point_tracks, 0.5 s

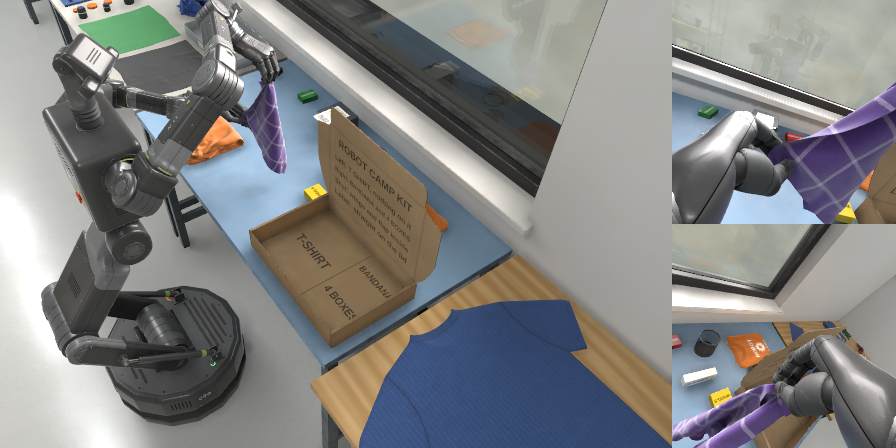R -197 -425 1657, 17 70 69, 94 10 -33, 0, tips 16 49 121, 23 58 125, 5 55 124, -13 51 121, -28 54 110. L -295 -335 1889, 79 60 10, -52 75 -41, 0, tips 15 -47 121, 18 -58 126, 4 -54 124, -13 -51 122, -27 -53 109. Base. Camera 1385, 1 -68 -74
0: (255.9, 37.6, 1.574)
1: (263.9, 76.0, 1.660)
2: (270.1, 76.1, 1.653)
3: (0.016, 0.049, 0.121)
4: (0.023, 0.058, 0.125)
5: (0.005, 0.055, 0.124)
6: (-0.013, 0.051, 0.121)
7: (-0.028, 0.054, 0.110)
10: (215.8, 98.4, 1.877)
11: (243.6, 123.2, 1.885)
12: (247.2, 119.1, 1.893)
13: (0.015, -0.047, 0.121)
14: (0.018, -0.058, 0.126)
15: (0.004, -0.054, 0.124)
16: (-0.013, -0.051, 0.122)
17: (-0.027, -0.053, 0.109)
base: (0.000, 0.000, 0.000)

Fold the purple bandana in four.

0: (254.4, 44.8, 1.565)
1: (260.1, 82.8, 1.653)
2: (266.4, 83.4, 1.647)
3: (0.019, 0.069, 0.109)
4: (0.019, 0.040, 0.118)
5: (0.005, 0.049, 0.121)
7: (-0.027, 0.054, 0.110)
10: (207.7, 77.9, 1.847)
11: (231.4, 108.5, 1.878)
12: (235.7, 104.6, 1.884)
13: (0.019, -0.068, 0.109)
14: (0.020, -0.039, 0.118)
15: (0.004, -0.048, 0.121)
16: (-0.013, -0.052, 0.122)
17: (-0.027, -0.054, 0.109)
